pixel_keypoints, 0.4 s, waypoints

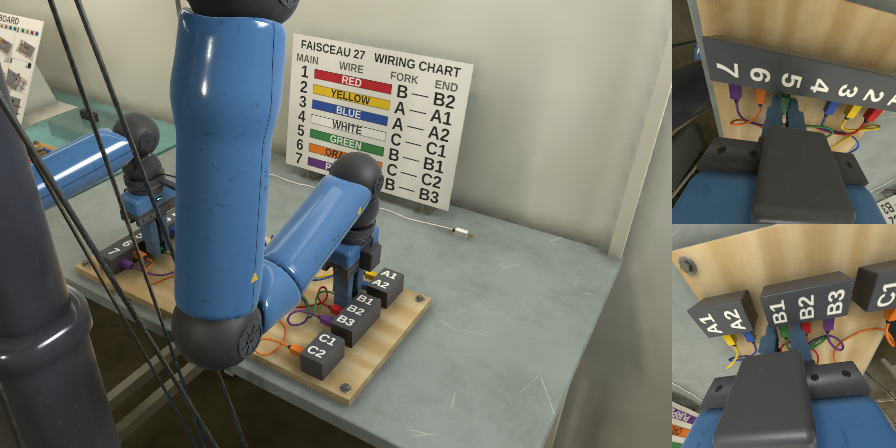R 19 118 1017, -5 83 56, -54 45 -71, 20. L -332 40 1148, 1 85 53, 54 -45 71, 11. Base. Camera 1534, 0 -85 -53

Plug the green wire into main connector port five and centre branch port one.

R515516500516595500504614500 L313448497328528494320536500 B500500500
